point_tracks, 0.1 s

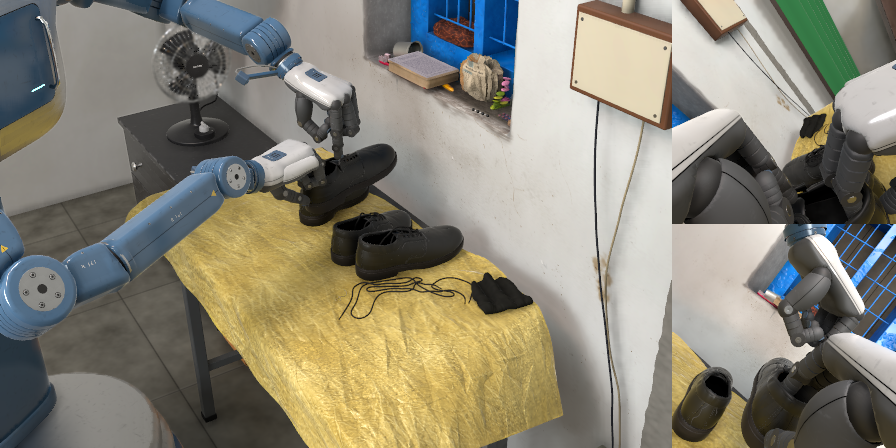R -58 -68 1878, 41 50 76, 55 -80 23, 12, tips 22 48 176, 33 85 177, 10 78 177, -15 61 79, -31 59 72. L -1 -157 1898, 24 89 38, -81 -3 58, 0, tips 30 -63 114, 23 -73 178, 9 -62 105, -14 -57 94, -32 -55 85. Camera 1758, -4 -86 -51
0: (281.7, 159.4, 1.787)
1: (303.4, 196.9, 1.874)
2: (311.8, 185.0, 1.882)
3: (0.022, 0.048, 0.176)
4: (0.033, 0.085, 0.177)
5: (0.010, 0.078, 0.177)
6: (-0.015, 0.061, 0.079)
7: (-0.031, 0.059, 0.072)
10: (321.0, 97.0, 1.852)
11: (330.8, 150.0, 1.904)
12: (338.3, 149.8, 1.892)
13: (0.030, -0.063, 0.114)
14: (0.023, -0.073, 0.178)
15: (0.009, -0.062, 0.105)
16: (-0.014, -0.057, 0.094)
17: (-0.032, -0.055, 0.085)

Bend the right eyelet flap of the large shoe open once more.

0: (281.5, 159.8, 1.786)
1: (305.3, 194.6, 1.875)
2: (310.5, 187.0, 1.879)
3: (0.028, 0.088, 0.157)
4: (0.032, 0.072, 0.173)
5: (0.008, 0.068, 0.173)
6: (-0.015, 0.062, 0.079)
7: (-0.030, 0.059, 0.072)
10: (322.5, 89.3, 1.839)
11: (329.2, 142.1, 1.897)
12: (336.6, 142.8, 1.885)
14: (0.024, -0.071, 0.178)
15: (0.009, -0.062, 0.106)
